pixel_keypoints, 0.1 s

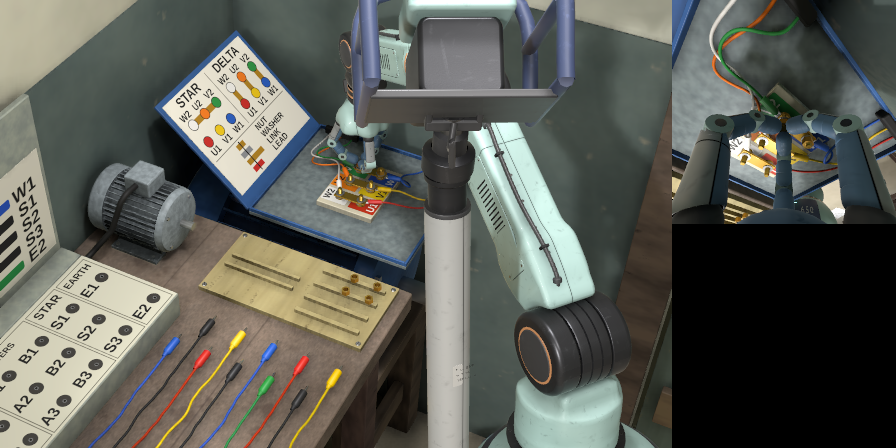R 46 -112 2070, -2 73 68, 97 18 -17, 7, tips 0 -12 133, 10 6 133, -10 6 132. Base. Camera 1344, 2 -74 -67

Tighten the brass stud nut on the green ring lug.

R526331500519405501528411499t500504498i493495495m506496495
